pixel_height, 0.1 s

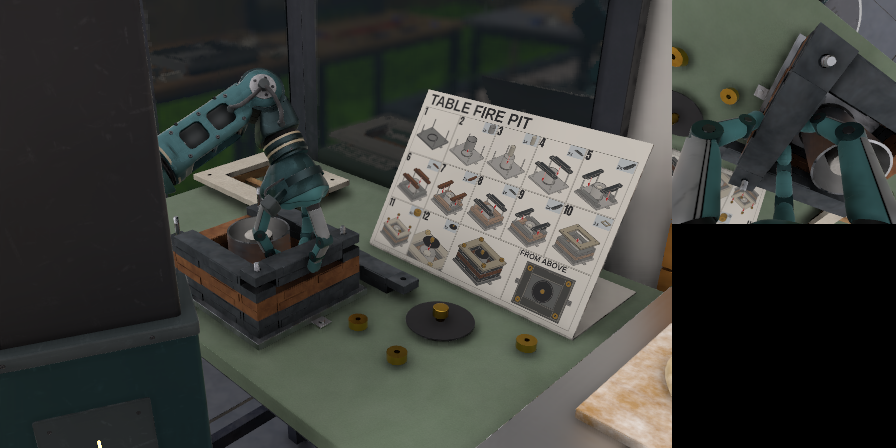R -66 502 930, 1 100 -1, -68 1 73, 39, tips 0 -35 152, 21 12 150, -21 12 150. Base. Camera 603, -1 44 90, 100 2 0

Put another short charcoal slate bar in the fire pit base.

R297258093500500500485t500514496i492495496m509495496 B500500500
